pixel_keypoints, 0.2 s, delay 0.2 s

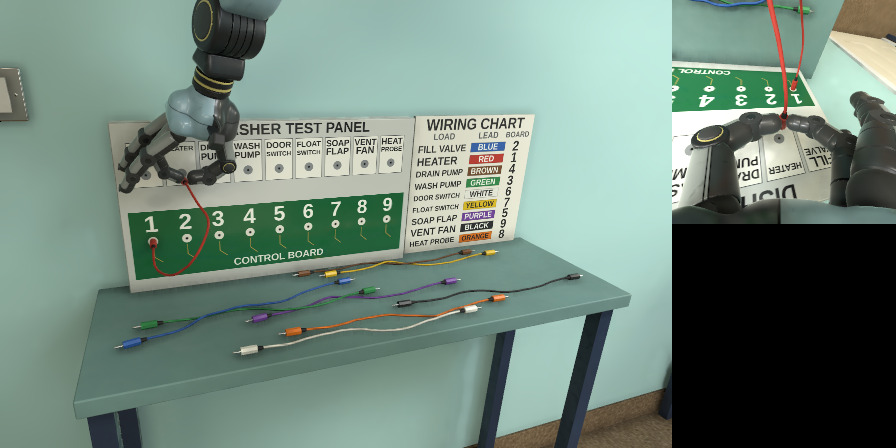R -267 -78 820, -40 75 52, -85 -9 -52, 5, tips 0 -15 158, 30 94 176, 0 13 162, -30 94 177. Camera 450, 3 -94 -34

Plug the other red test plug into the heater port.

R366346503355434500344432504t500508495i500498500m500486492r500499501
